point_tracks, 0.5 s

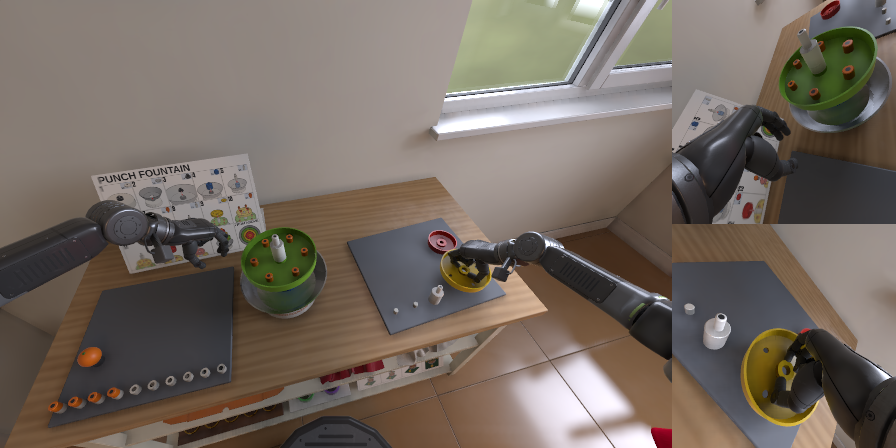R 367 139 784, 0 69 72, -61 -57 55, 14, tips 17 26 107, 18 66 107, 6 44 68, -10 40 60, -21 39 54. L -306 82 665, 0 69 72, -64 55 -53, 38, tips 15 -21 125, 24 -74 125, 6 -73 126, -10 -40 66, -22 -39 59. Base. Head 0 46. Camera 1459, 0 -69 -72
0: (477.7, 244.5, 0.698)
1: (467.0, 274.9, 0.775)
2: (456.8, 266.9, 0.794)
3: (0.017, 0.026, 0.107)
4: (0.018, 0.066, 0.107)
5: (0.006, 0.044, 0.068)
6: (-0.010, 0.040, 0.060)
7: (-0.021, 0.039, 0.054)
10: (192.2, 222.3, 0.579)
11: (199.9, 263.7, 0.650)
12: (220.7, 249.1, 0.681)
13: (0.015, -0.021, 0.125)
14: (0.024, -0.074, 0.125)
15: (0.006, -0.073, 0.126)
16: (-0.010, -0.040, 0.066)
17: (-0.022, -0.039, 0.059)
base: (0.000, 0.000, 0.000)
head: (0.001, 0.800)

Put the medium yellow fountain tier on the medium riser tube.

0: (446.0, 226.5, 0.638)
1: (435.8, 259.6, 0.719)
2: (429.8, 254.7, 0.730)
3: (0.018, 0.033, 0.103)
4: (0.019, 0.056, 0.103)
5: (0.006, 0.044, 0.063)
6: (-0.010, 0.042, 0.057)
7: (-0.021, 0.041, 0.051)
10: (191.8, 222.4, 0.579)
11: (199.5, 263.8, 0.650)
12: (220.5, 249.2, 0.681)
13: (0.015, -0.020, 0.125)
17: (-0.021, -0.039, 0.059)
